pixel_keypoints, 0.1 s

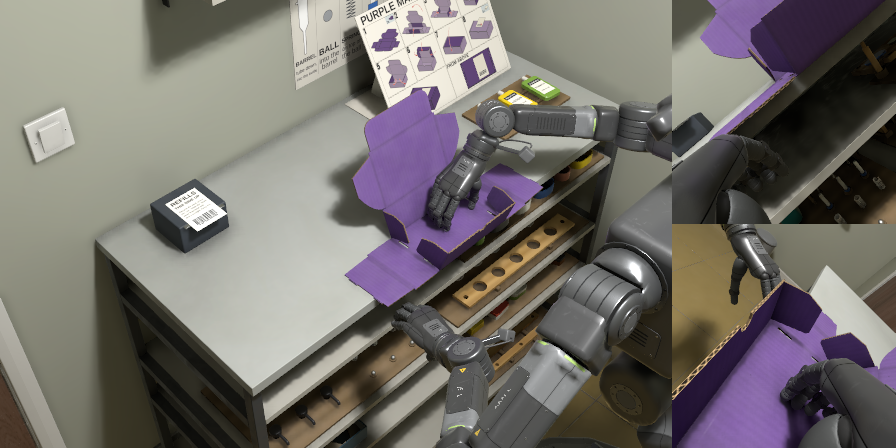R 262 -19 1852, 0 72 70, -71 49 -50, 73, tips 14 2 124, 21 90 125, 4 89 125, -13 90 122, -27 91 109. L 170 226 1740, -19 38 90, 44 86 -27, 73, tips 15 -3 125, 22 -90 126, 4 -91 126, -13 -91 121, -27 -89 109. Base. Camera 2177, -3 -73 -68

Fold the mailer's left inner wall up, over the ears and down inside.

R627430507633481504609506508t501504501i500498501m500500500r500501500l500502499 L592631508587689507564625508t500499500i500501500m500501500r500501500l499497498 B500500500
